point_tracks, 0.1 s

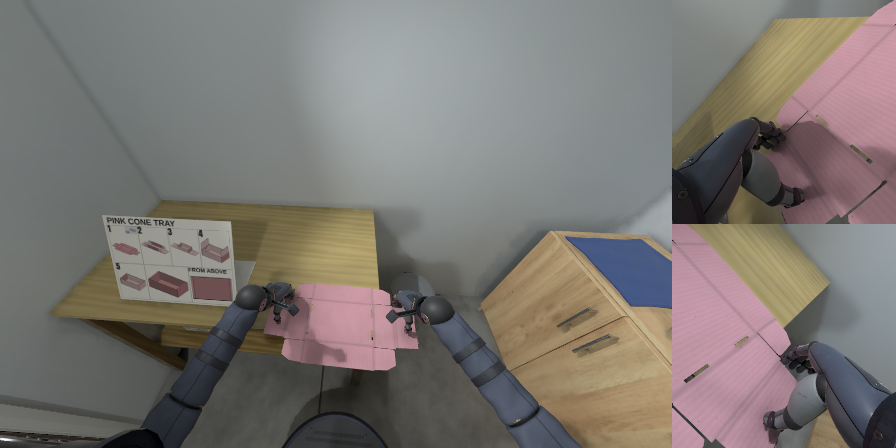R 214 301 731, 2 79 61, -14 -60 79, 76, tips 15 1 124, 21 92 125, 4 92 125, -12 93 122, -28 94 107. L -171 279 747, -3 78 62, -27 59 -76, 76, tips 15 -1 124, 20 -92 125, 4 -93 125, -12 -93 122, -27 -95 107. Base. Camera 1541, 0 -72 -70
0: (407.1, 293.1, 0.657)
1: (406.3, 329.6, 0.693)
2: (395.4, 302.3, 0.768)
3: (0.015, 0.001, 0.124)
4: (0.021, 0.092, 0.125)
5: (0.004, 0.092, 0.125)
6: (-0.012, 0.093, 0.122)
7: (-0.028, 0.094, 0.107)
10: (279.2, 284.6, 0.673)
11: (277.1, 320.0, 0.711)
12: (289.8, 294.6, 0.784)
13: (0.015, -0.001, 0.124)
14: (0.020, -0.092, 0.125)
15: (0.004, -0.093, 0.125)
16: (-0.012, -0.093, 0.122)
17: (-0.027, -0.095, 0.107)
base: (0.000, 0.000, 0.000)

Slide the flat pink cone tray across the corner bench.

0: (408.3, 290.6, 0.656)
1: (407.5, 327.2, 0.691)
2: (396.5, 300.3, 0.766)
10: (279.0, 283.1, 0.673)
11: (276.6, 318.9, 0.710)
12: (289.5, 293.9, 0.783)
14: (0.022, -0.093, 0.125)
15: (0.004, -0.092, 0.125)
16: (-0.013, -0.093, 0.122)
